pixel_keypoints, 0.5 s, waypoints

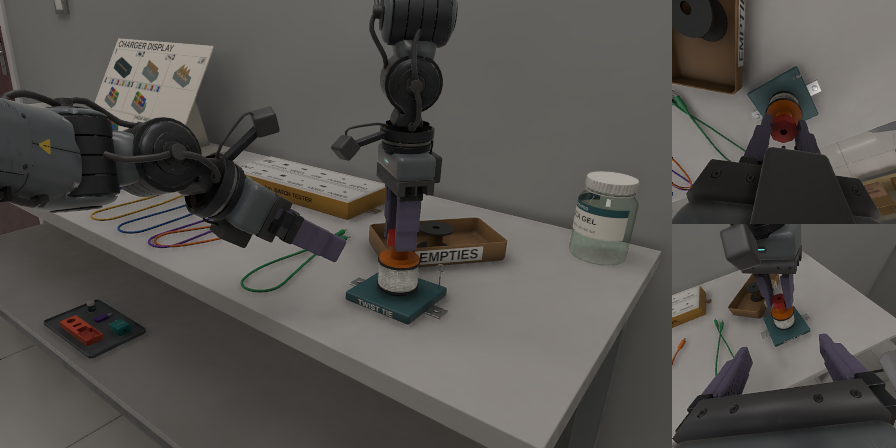R -34 11 655, 68 35 64, 56 31 -76, 94. L 89 16 748, -2 93 37, 21 37 -91, 35. Base. Camera 1337, 2 -93 -37

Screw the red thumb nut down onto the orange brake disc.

L568390500573530492553502508 B500500500
